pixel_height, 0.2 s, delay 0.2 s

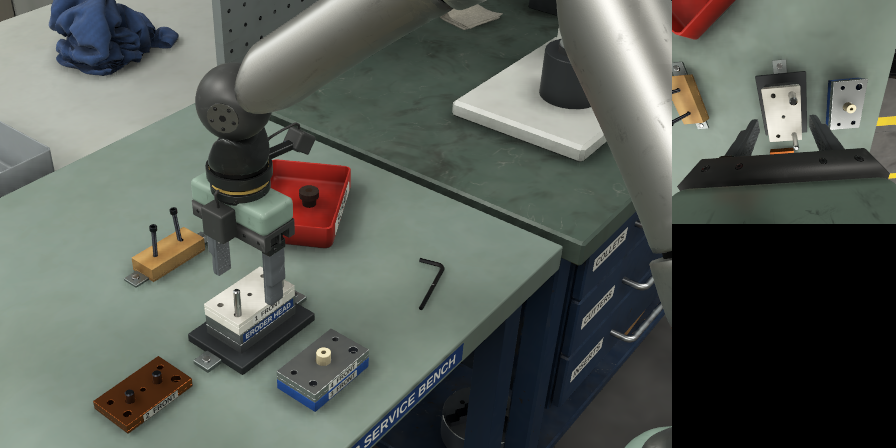R -101 658 829, 0 100 0, 76 0 -65, 72. Camera 741, 0 58 82, 100 0 0

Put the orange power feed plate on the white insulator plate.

R195280116500500500507
